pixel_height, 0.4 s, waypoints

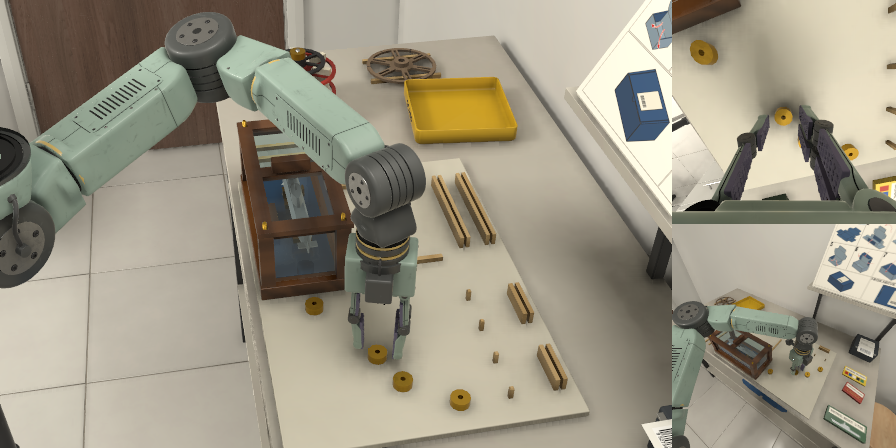R 54 840 821, 0 100 0, 99 0 -12, 38. Base. Camera 891, 0 62 78, 100 0 0

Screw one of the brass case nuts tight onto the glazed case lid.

R377345031
